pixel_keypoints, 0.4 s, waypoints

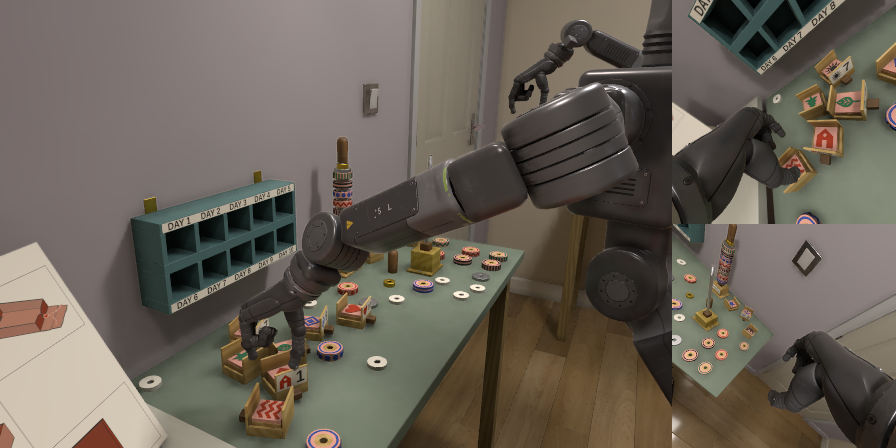R 533 -322 1375, 1 96 29, -94 -9 33, 35, tips 15 13 124, 15 81 126, 6 43 74, -10 40 66, -22 39 59. L -96 200 745, -2 97 23, 94 10 -34, 35, tips 15 -12 124, 15 -81 125, 6 -43 74, -10 -41 65, -21 -39 59. Base. Camera 499, -1 -96 -29

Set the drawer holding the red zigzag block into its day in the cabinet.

R692261500700328499677327501t499500500i500500500m500501499r500500500l500500500 L428615442452729460412724448t500500500i500499500m500500500r500500500l501500500 B500500500
